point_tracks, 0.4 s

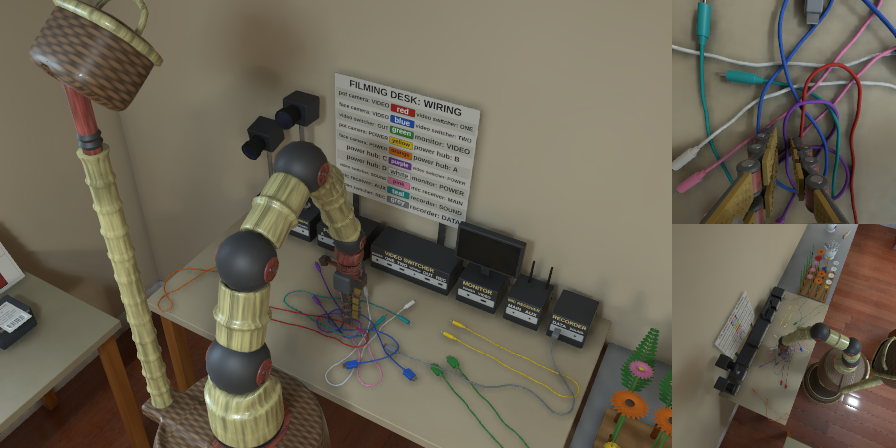R 38 253 1890, 1 78 63, -52 54 -66, 15. Base. Camera 2271, -1 -78 -63
0: (348.4, 282.0, 1.815)
1: (351.6, 308.9, 1.902)
2: (345.4, 316.8, 1.879)
base: (0.000, 0.000, 0.000)

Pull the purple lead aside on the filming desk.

0: (348.4, 282.0, 1.815)
1: (350.3, 310.6, 1.897)
2: (346.7, 315.1, 1.884)
